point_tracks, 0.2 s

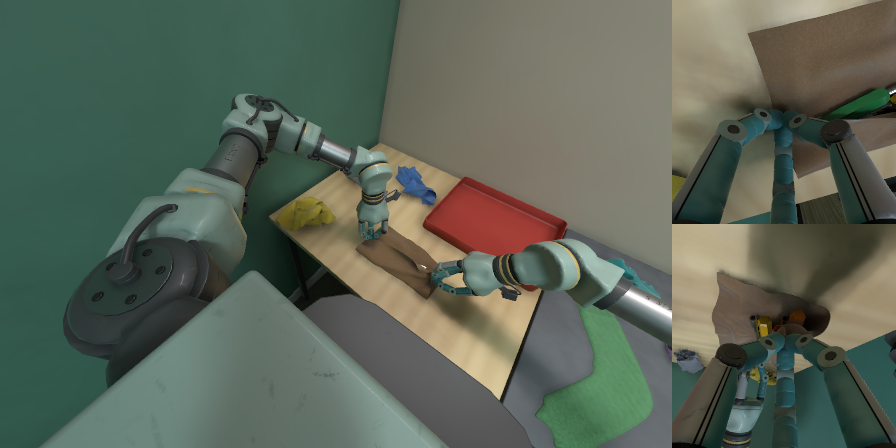R 264 137 574, -45 29 85, -77 35 -53, 0, tips 0 -8 148, 6 6 149, -6 5 148. L 115 35 715, 10 70 71, 88 28 -40, 0, tips 0 5 146, 6 -4 147, -6 -4 146. Base. Camera 590, 0 -64 -77
0: (485.6, 271.2, 0.473)
1: (440.1, 274.4, 0.580)
2: (436.0, 278.1, 0.569)
3: (0.000, -0.008, 0.148)
4: (0.006, 0.006, 0.149)
5: (-0.006, 0.005, 0.148)
10: (371.6, 205.6, 0.630)
11: (374.0, 234.9, 0.711)
12: (368.1, 233.0, 0.719)
13: (0.000, 0.005, 0.146)
14: (0.006, -0.004, 0.147)
15: (-0.006, -0.004, 0.146)
base: (0.000, 0.000, 0.000)

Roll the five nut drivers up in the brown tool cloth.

0: (485.2, 271.8, 0.474)
1: (440.8, 274.5, 0.582)
2: (434.9, 277.4, 0.570)
3: (0.000, 0.006, 0.140)
4: (-0.012, -0.007, 0.137)
5: (0.009, -0.005, 0.137)
10: (371.5, 205.9, 0.630)
11: (374.0, 235.1, 0.711)
12: (368.1, 233.2, 0.719)
13: (0.000, -0.005, 0.141)
14: (-0.007, 0.004, 0.138)
15: (0.007, 0.004, 0.138)
